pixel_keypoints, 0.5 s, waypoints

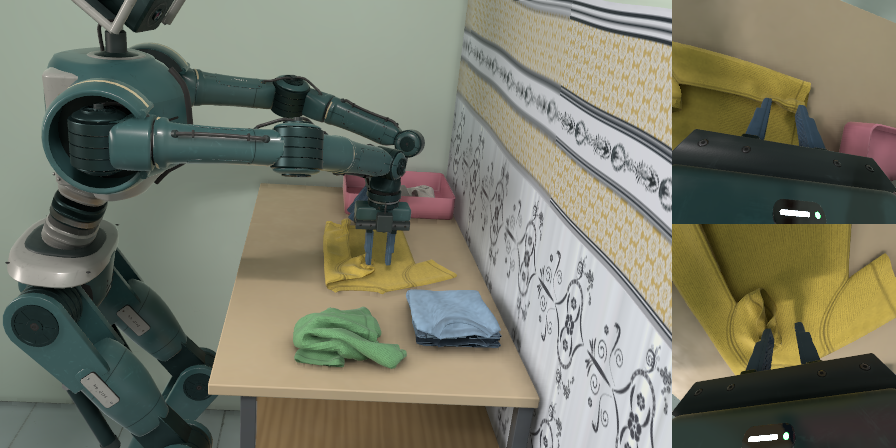R 89 72 1506, -6 93 37, 100 3 9, 30. L 42 -28 1685, -60 75 29, -5 -39 92, 35. Base. Camera 646, 6 -93 -37

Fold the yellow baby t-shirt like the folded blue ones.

R555458495544538500568538493 L545398489526460495525472494 B500500500
